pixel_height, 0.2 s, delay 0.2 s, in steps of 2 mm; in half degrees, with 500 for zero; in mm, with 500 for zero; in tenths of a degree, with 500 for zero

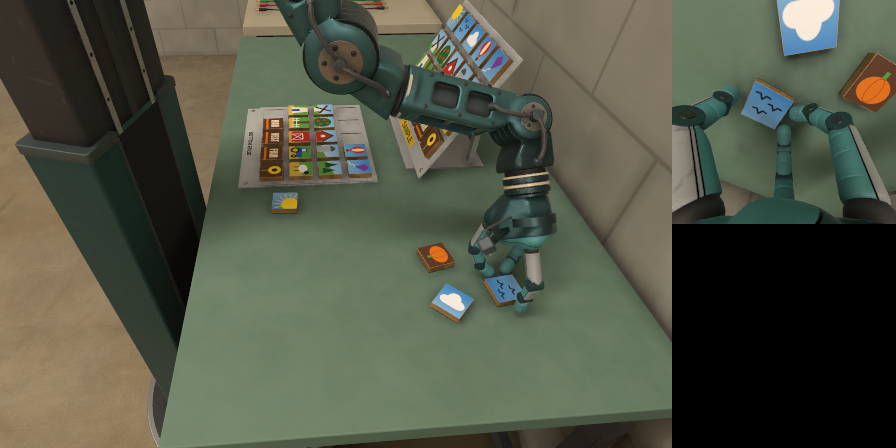R 273 536 449, 1 100 -4, -21 4 98, 49, tips 0 -65 153, 14 8 151, -15 9 152. Base. Camera 1378, 1 69 72, 100 -1 0

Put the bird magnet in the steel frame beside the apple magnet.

R498274418500500500499t500503500i500500501m500500500
